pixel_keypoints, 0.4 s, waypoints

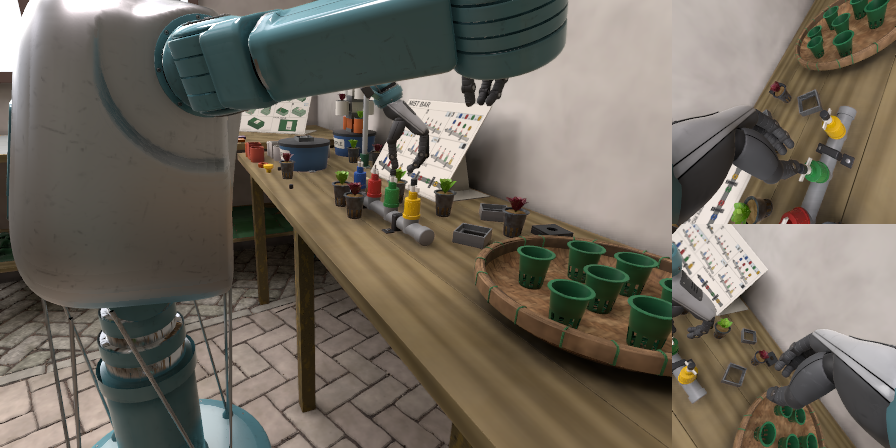R 238 -212 662, 0 94 34, 81 -20 55, 26, tips 15 26 125, 23 67 125, 7 67 125. L 150 -132 885, -15 93 35, -98 -18 6, 19, tips 15 -30 124, 24 -64 126, 7 -64 125. Base. Camera 1078, 1 -94 -34

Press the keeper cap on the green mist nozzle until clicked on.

R650190500631310498650309502t500500500i500500500m500500500 L576342509557421508571424509t500500500i501500500m500500500 B500500500
